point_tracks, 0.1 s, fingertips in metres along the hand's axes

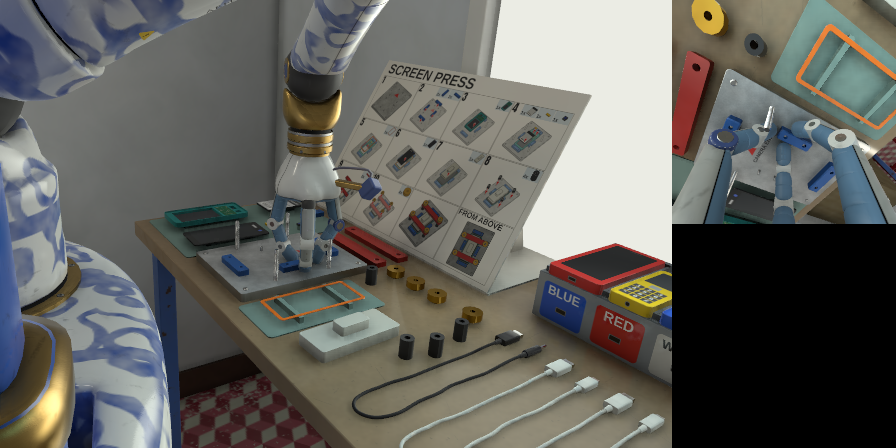R -44 45 830, -6 94 34, -82 14 -55, 21, tips 0 -18 146, 16 9 146, -16 9 146. Base. Camera 359, 6 -94 -35
0: (307.6, 172.1, 0.789)
1: (315.9, 253.0, 0.841)
2: (290.9, 258.1, 0.819)
3 thumb: (0.000, -0.018, 0.146)
4 index: (0.016, 0.009, 0.146)
5 middle: (-0.016, 0.009, 0.146)
base: (0.000, 0.000, 0.000)

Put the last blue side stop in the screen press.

0: (308.0, 164.9, 0.786)
1: (316.8, 246.5, 0.838)
2: (290.8, 251.6, 0.815)
3 thumb: (0.000, -0.019, 0.146)
4 index: (0.017, 0.010, 0.146)
5 middle: (-0.017, 0.010, 0.146)
